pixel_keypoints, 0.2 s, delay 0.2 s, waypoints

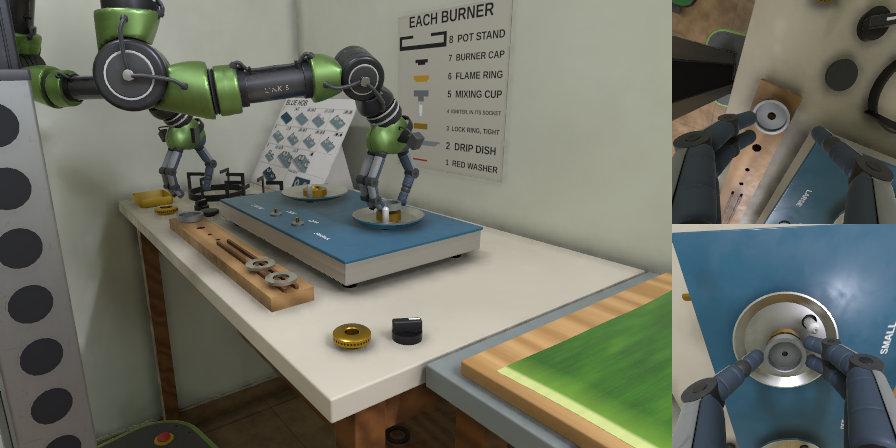R 98 -44 925, 2 96 27, -81 18 -55, 43, tips 0 -31 145, 12 29 146, -12 30 146. L -323 -82 1132, 4 96 27, 63 -23 74, 60, tips 0 39 146, 12 -38 147, -12 -38 146. Base. Camera 1131, -3 -96 -27

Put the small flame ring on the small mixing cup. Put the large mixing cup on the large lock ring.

R549346444564447449534456443t500498500i500503500m500501500 L347386491370461493337473489t500500500i500500500m500500500 B500500500
